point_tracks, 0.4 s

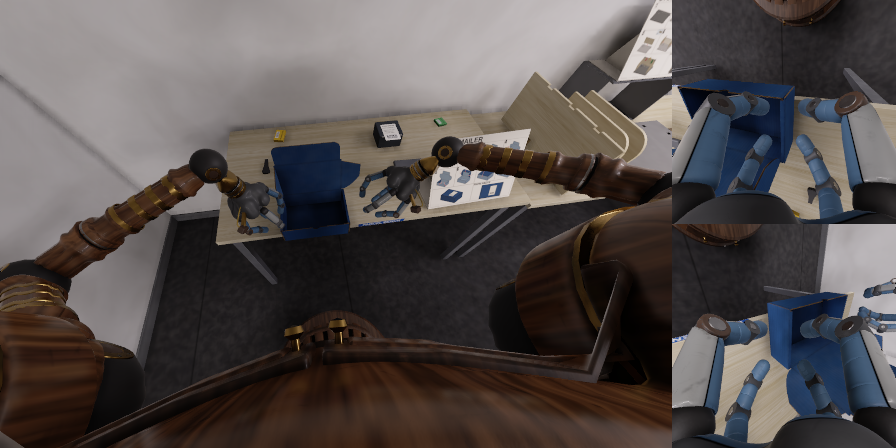R 126 -72 793, -64 45 62, -62 -78 -9, 68, tips 0 -44 179, 43 0 179, 0 43 179, -44 0 179. L -223 -15 781, 30 44 85, -58 79 -20, 60, tips 0 40 179, 40 0 179, 0 -40 178, -40 0 179. Base. Camera 812, 0 -49 -87
0: (398.4, 183.9, 0.718)
1: (378.2, 212.4, 0.797)
2: (363.1, 193.0, 0.789)
3: (0.000, -0.044, 0.179)
4: (0.043, 0.000, 0.179)
5: (0.000, 0.043, 0.179)
6: (-0.044, 0.000, 0.179)
10: (249.7, 200.6, 0.679)
11: (263.7, 227.7, 0.772)
12: (278.3, 209.6, 0.789)
13: (0.000, 0.040, 0.179)
14: (0.040, 0.000, 0.179)
15: (0.000, -0.040, 0.178)
16: (-0.040, 0.000, 0.179)
base: (0.000, 0.000, 0.000)

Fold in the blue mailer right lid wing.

0: (406.3, 167.6, 0.770)
1: (381.3, 193.8, 0.837)
2: (370.2, 173.1, 0.824)
6: (-0.043, 0.000, 0.179)
10: (282.7, 194.3, 0.702)
11: (284.0, 222.3, 0.792)
12: (299.1, 206.7, 0.820)
15: (0.000, -0.040, 0.179)
16: (-0.040, 0.000, 0.178)
